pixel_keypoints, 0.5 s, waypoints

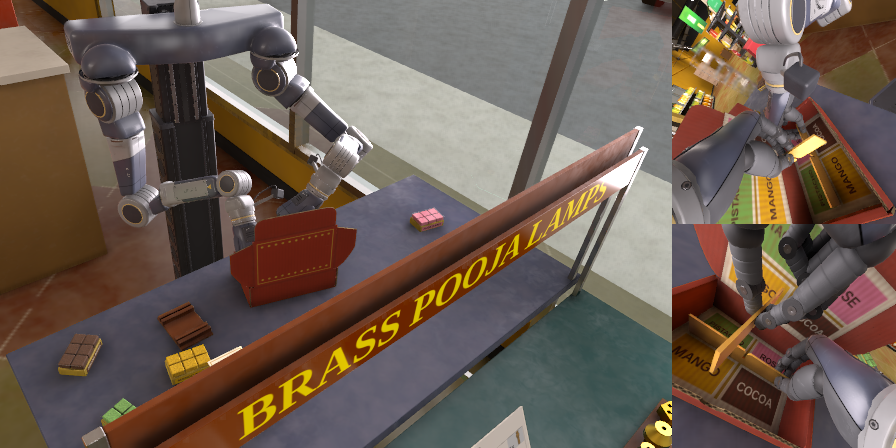R -191 126 1352, -2 82 58, 42 53 -74, 0, tips 15 41 124, 24 54 125, 6 54 125, -10 43 56, -22 41 51. L -111 39 1329, -6 88 48, 90 -15 40, 0, tips 15 -40 124, 24 -52 125, 6 -54 125, -10 -43 56, -22 -42 51. Base. Camera 963, 7 -80 -60

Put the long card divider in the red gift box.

R421517501423570501425577501t502513495i498492497m499493497r500500500l500500500 L450476509452539509444541509t503486495i498509496m500506497r500500500l500500500 B500500500
